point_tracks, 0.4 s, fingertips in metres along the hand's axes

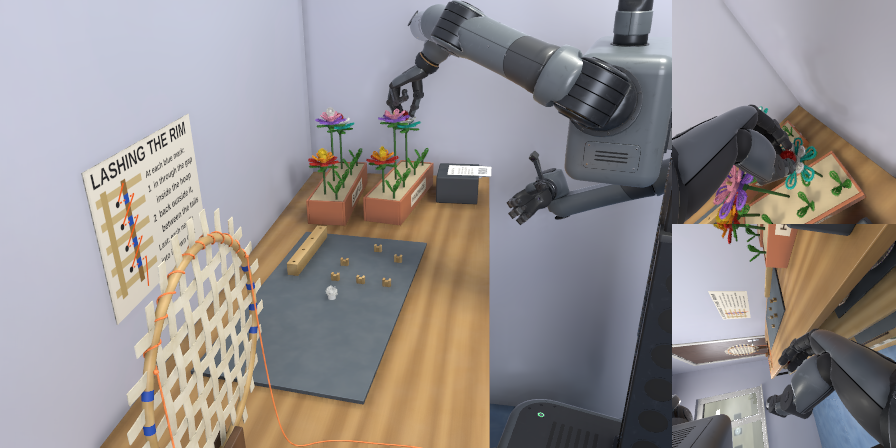R 466 -66 1434, -11 -3 -99, -80 59 7, 50, tips 17 13 124, 27 79 125, 6 80 125, -16 80 121. L 194 -309 1653, 5 90 43, 91 13 -38, 13, tips 17 -33 123, 25 -63 124, 6 -62 124, -14 -43 56. Base. Camera 1491, -5 -91 -41
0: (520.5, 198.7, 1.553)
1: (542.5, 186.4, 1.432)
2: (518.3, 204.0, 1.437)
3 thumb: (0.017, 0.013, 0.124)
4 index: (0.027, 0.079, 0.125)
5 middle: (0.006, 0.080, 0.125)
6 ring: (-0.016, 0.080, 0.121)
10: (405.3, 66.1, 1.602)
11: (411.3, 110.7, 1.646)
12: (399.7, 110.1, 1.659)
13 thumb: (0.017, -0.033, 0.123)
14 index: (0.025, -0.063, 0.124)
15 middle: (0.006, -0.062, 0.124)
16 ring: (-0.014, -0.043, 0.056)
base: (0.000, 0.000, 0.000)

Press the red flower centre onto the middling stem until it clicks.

0: (520.6, 198.7, 1.553)
1: (542.6, 186.4, 1.432)
2: (518.3, 204.0, 1.437)
5 middle: (0.006, 0.081, 0.125)
10: (406.2, 67.2, 1.603)
11: (409.9, 111.6, 1.651)
12: (402.7, 111.2, 1.659)
13 thumb: (0.018, -0.047, 0.119)
14 index: (0.024, -0.055, 0.122)
15 middle: (0.006, -0.055, 0.121)
